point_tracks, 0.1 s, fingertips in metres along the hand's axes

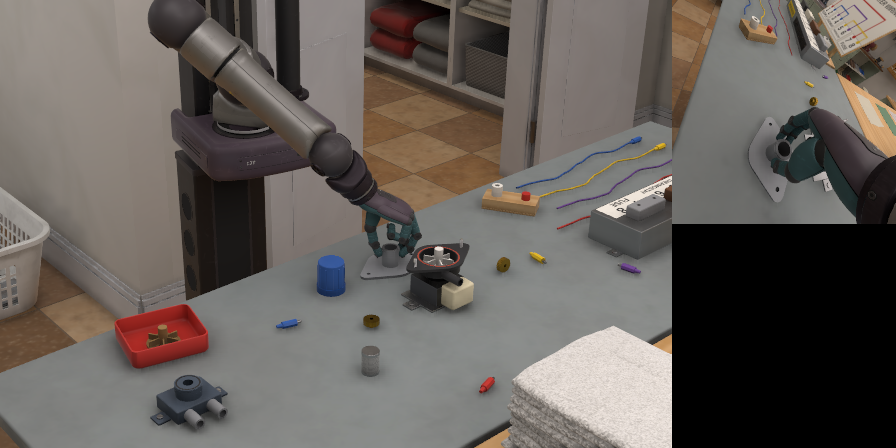R 100 47 2069, 1 89 46, 98 -9 17, 27, tips 15 25 124, 24 67 125, 6 68 125, -10 41 59, -21 40 53. Base. Camera 1014, 0 -89 -45
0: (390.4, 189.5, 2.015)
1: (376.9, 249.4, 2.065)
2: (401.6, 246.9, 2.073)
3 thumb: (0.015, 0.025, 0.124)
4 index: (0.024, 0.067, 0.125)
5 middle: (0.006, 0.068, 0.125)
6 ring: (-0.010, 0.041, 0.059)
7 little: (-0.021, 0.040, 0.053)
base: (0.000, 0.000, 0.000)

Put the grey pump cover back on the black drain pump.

0: (390.9, 185.2, 2.011)
1: (381.3, 245.0, 2.063)
2: (398.1, 243.3, 2.068)
3 thumb: (0.015, 0.028, 0.124)
4 index: (0.024, 0.066, 0.125)
5 middle: (0.006, 0.066, 0.124)
6 ring: (-0.011, 0.042, 0.059)
7 little: (-0.021, 0.040, 0.054)
